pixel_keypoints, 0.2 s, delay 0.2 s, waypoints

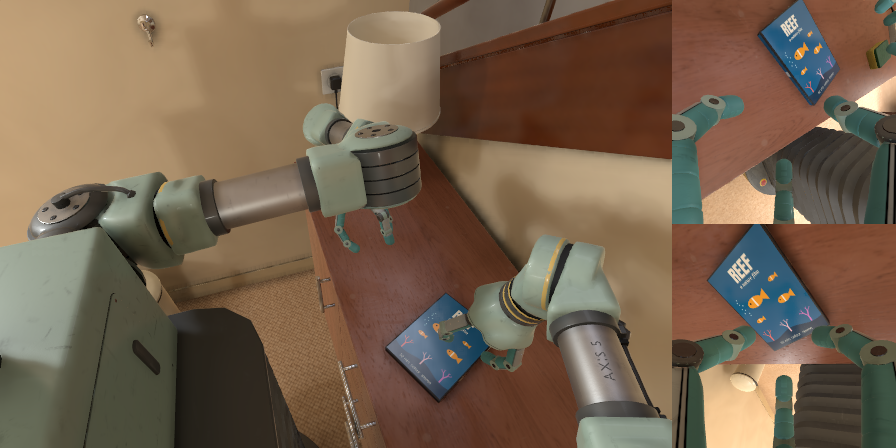R 219 180 595, -10 52 85, -47 73 -50, 58, tips 0 -37 146, 32 18 146, -32 18 146. L 83 26 755, 42 89 17, 35 1 -93, 81, tips 0 48 147, 42 -24 147, -42 -24 147. Camera 717, -5 -69 -72

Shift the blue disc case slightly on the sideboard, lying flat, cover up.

R683666564633646555644721566t500500500i501501500m499501500 L527486521569560499544562506t500500500i500500500m499500500
